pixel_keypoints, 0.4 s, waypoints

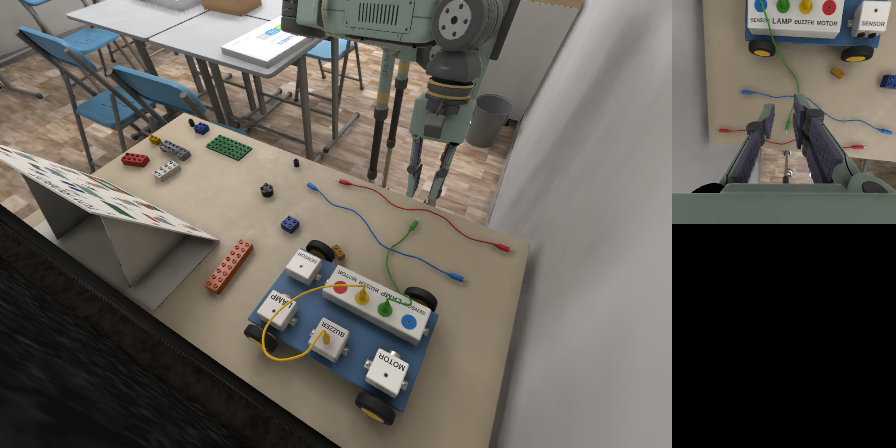R 156 -68 549, -6 81 58, -90 -29 31, 24. Camera 1357, 0 -61 -79

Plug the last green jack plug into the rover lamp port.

R593416729591479743574466743
